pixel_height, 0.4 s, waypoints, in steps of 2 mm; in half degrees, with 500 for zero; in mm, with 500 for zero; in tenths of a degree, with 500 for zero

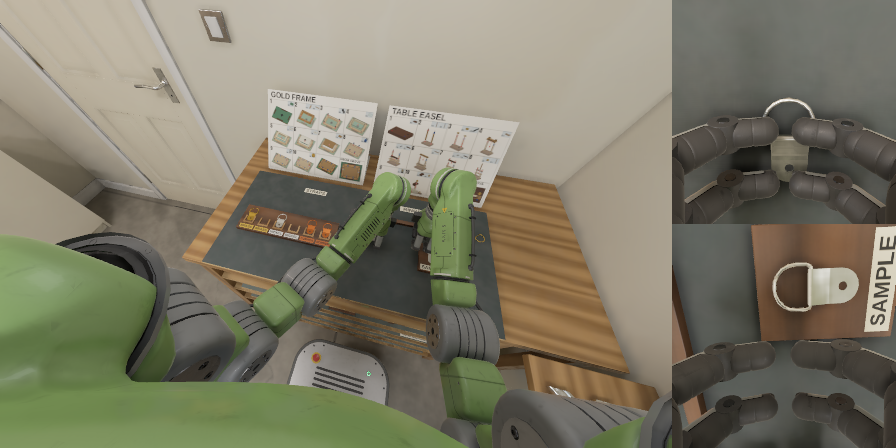R 266 627 356, 0 100 0, -27 0 -96, 8, tips 18 -12 131, 18 12 131, -18 12 131, -18 -12 130. L 123 671 394, -6 100 3, 26 -1 96, 7, tips 18 12 131, 18 -11 130, -18 -10 129, -18 11 129. Base. Camera 1502, 0 83 56, 100 0 0

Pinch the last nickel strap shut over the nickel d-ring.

R418240437500500500501t500500500i500500500m500500500r500500500 L366232426498500497529t500515500i500485500m500482502r500526505 B500500500
